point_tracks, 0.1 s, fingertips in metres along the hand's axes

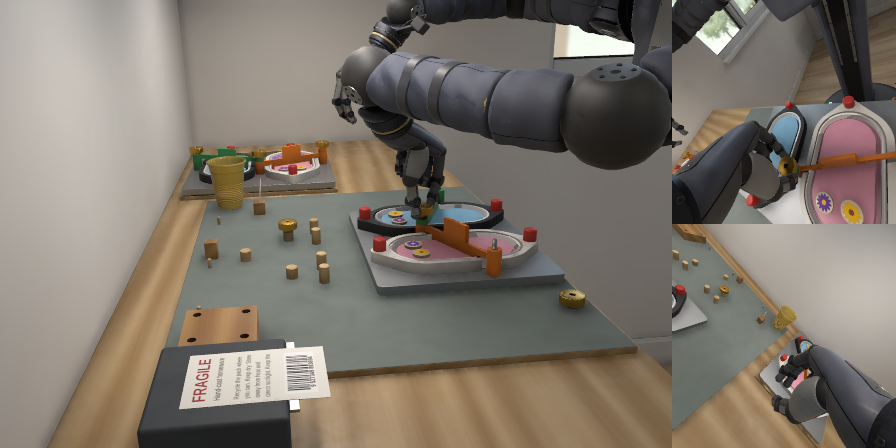R 46 -214 1248, 2 94 33, -93 14 -33, 18, tips 15 31 124, 23 64 125, 6 63 125, -10 41 66, -21 39 60. L 127 -27 920, 3 94 34, -63 28 -72, 12, tips 16 -27 124, 15 -64 125, 6 -45 63, -10 -43 56, -22 -42 51. Base. Camera 360, -3 -94 -33
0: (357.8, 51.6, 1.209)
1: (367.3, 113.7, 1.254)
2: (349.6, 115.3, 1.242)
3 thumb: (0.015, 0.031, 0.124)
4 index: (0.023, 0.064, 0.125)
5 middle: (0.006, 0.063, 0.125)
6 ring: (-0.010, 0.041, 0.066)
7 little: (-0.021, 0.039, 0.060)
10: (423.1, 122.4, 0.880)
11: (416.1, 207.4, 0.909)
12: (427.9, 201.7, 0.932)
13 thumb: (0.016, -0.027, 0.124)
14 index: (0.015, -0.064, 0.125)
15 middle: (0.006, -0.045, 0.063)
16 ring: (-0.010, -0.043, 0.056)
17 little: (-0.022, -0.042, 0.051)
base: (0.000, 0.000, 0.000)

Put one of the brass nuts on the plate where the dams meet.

0: (357.8, 51.6, 1.209)
1: (367.2, 113.7, 1.255)
2: (349.6, 115.3, 1.242)
10: (423.3, 122.0, 0.881)
11: (418.4, 206.1, 0.913)
12: (425.4, 202.6, 0.928)
13 thumb: (0.015, -0.034, 0.122)
14 index: (0.016, -0.058, 0.123)
16 ring: (-0.010, -0.042, 0.057)
17 little: (-0.021, -0.042, 0.050)
base: (0.000, 0.000, -0.001)
